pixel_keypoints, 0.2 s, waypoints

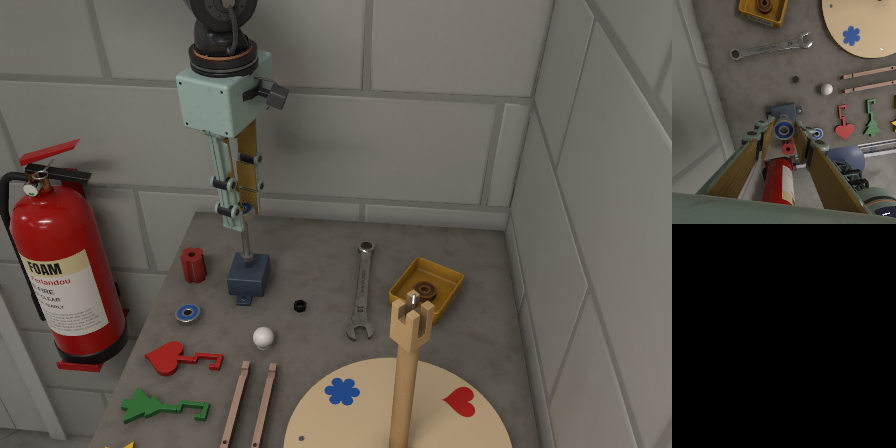R -148 -26 992, 0 78 62, -41 57 -71, 38. Base. Camera 756, 0 -78 -62

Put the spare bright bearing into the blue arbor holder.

R398387509408479495404490521 B500499500
